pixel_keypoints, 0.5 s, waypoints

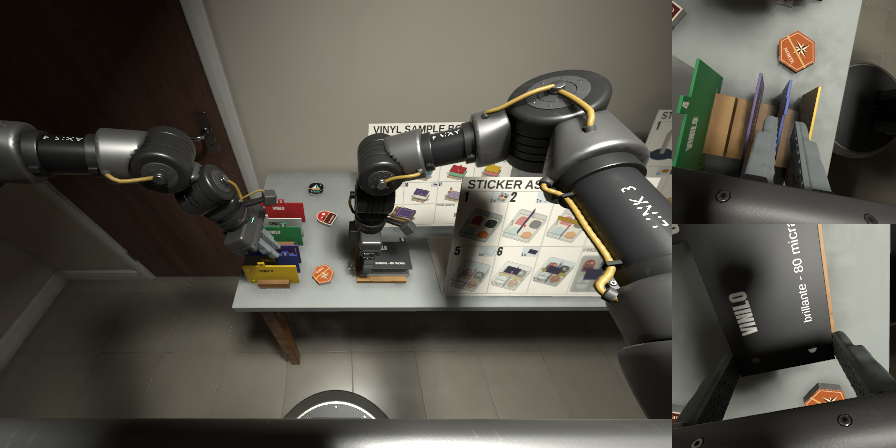R 75 77 662, 0 64 77, 0 77 -64, 84. L -148 61 602, 42 58 70, 0 77 -64, 14. Base. Head 0 50. Camera 617, 0 -64 -77

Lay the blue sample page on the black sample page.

R532499504526522498529567508 L402494507436547506438529506 B500500500
